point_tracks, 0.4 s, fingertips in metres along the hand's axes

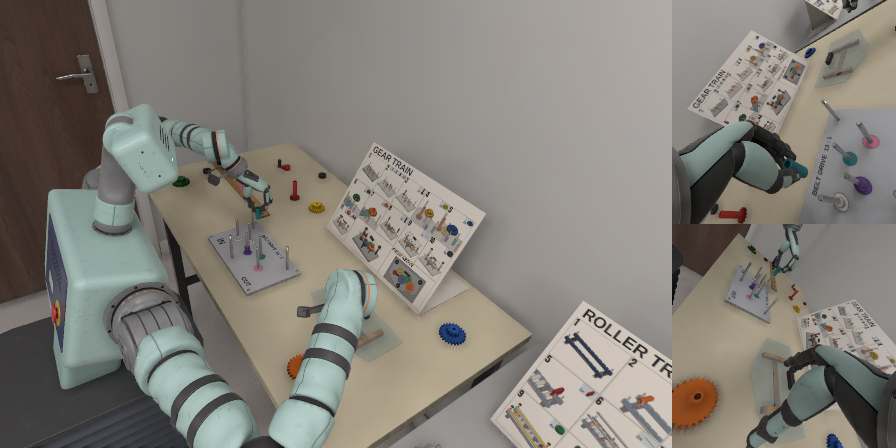R 0 198 886, -7 81 58, 2 -59 81, 81, tips 13 -10 103, 18 89 104, 3 90 105. L -213 -42 1173, -7 80 59, -100 -2 -9, 7, tips 13 -29 104, 20 -50 105, 5 -48 105. Base. Camera 807, 7 -81 -59
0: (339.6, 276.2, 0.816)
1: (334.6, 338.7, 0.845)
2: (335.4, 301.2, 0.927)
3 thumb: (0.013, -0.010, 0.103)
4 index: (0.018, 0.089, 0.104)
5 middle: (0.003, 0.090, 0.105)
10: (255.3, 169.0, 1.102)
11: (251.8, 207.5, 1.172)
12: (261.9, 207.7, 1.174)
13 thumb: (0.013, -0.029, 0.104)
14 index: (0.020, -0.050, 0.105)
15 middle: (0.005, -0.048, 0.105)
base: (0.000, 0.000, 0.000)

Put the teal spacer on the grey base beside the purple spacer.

0: (339.9, 276.6, 0.815)
1: (334.9, 339.1, 0.845)
2: (335.6, 301.5, 0.926)
10: (257.0, 182.6, 1.063)
11: (254.9, 222.0, 1.132)
12: (262.6, 221.6, 1.136)
13 thumb: (0.013, -0.040, 0.100)
14 index: (0.019, -0.044, 0.103)
15 middle: (0.005, -0.044, 0.103)
